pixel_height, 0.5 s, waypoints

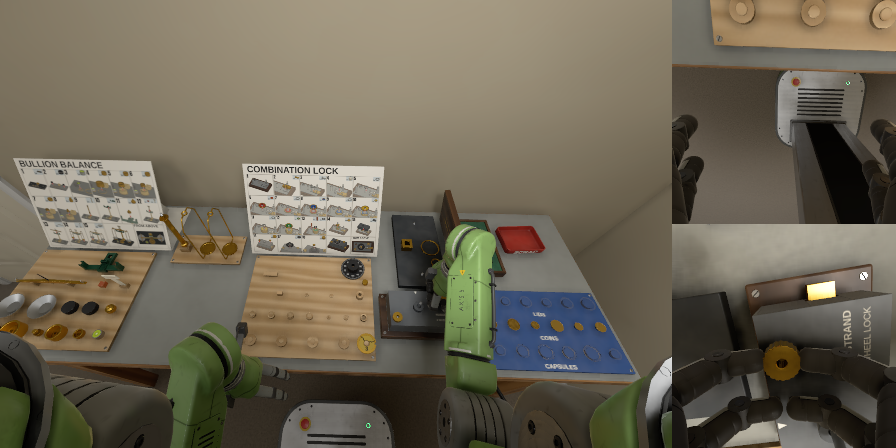R 273 724 307, 0 100 0, -16 0 -99, 20, tips 19 -19 130, 18 17 131, -18 9 128, -18 -9 128. L -183 676 88, 0 100 0, 100 0 -2, 126, tips 18 74 147, 18 -74 147, -18 -74 147, -18 74 147. Base. Camera 796, 0 79 61, 100 0 0

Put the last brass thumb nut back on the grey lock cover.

R438290071500636500485t500503499i501493497m500501501r500499501 L249384120500500500500 B500500500
